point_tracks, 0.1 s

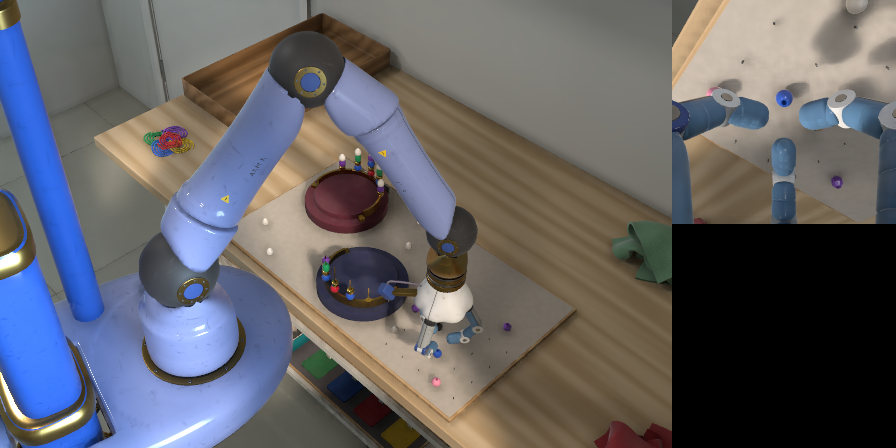R 169 193 1390, 1 73 69, 56 -57 60, 24, tips 0 -20 132, 17 10 132, -18 10 132. Base. Camera 1141, -1 -73 -68
0: (443.2, 291.0, 1.308)
1: (430.6, 348.7, 1.377)
2: (443.9, 331.1, 1.403)
3: (0.000, -0.020, 0.132)
4: (0.017, 0.010, 0.132)
5: (-0.018, 0.010, 0.132)
base: (0.000, 0.000, 0.000)

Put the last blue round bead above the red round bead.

0: (443.3, 291.3, 1.308)
1: (431.1, 349.0, 1.377)
2: (444.5, 331.4, 1.404)
3: (0.000, -0.021, 0.132)
4: (0.017, 0.011, 0.133)
